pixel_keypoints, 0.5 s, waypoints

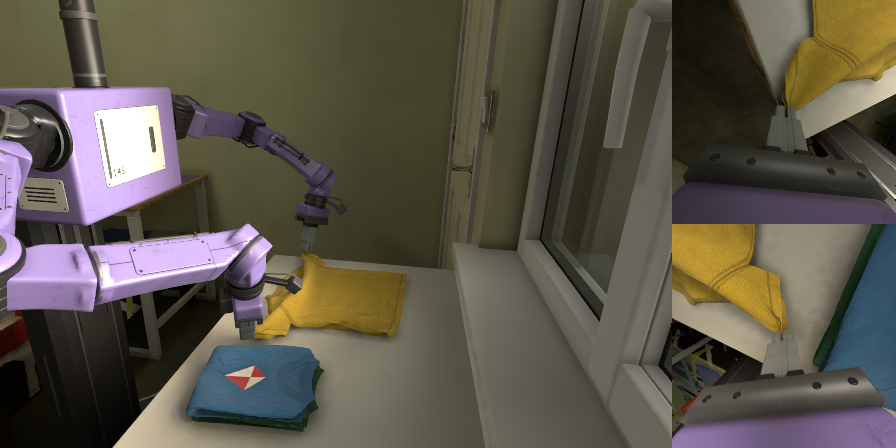R -174 210 810, -10 79 61, 28 61 -74, 2. L -88 67 1216, -21 97 8, -61 -7 -79, 2. Base. Camera 1258, 1 -94 -33

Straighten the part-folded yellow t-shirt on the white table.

R407602502409660499410669505 L477477503465536500472537506
